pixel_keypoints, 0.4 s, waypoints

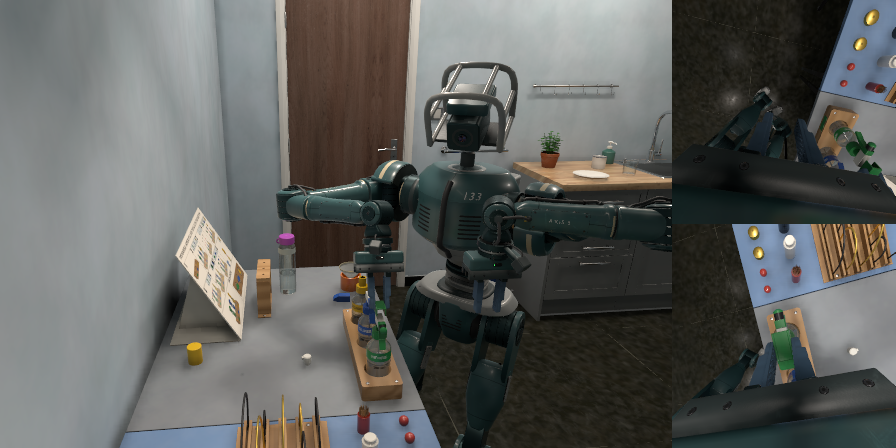R 101 184 1121, 3 100 -2, -100 2 -8, 22. L 323 175 1034, -1 94 33, -99 3 -10, 32. Base. Camera 753, 1 -94 -33

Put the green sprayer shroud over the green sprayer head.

R541547503549623503534623504 L655543500 B500500500
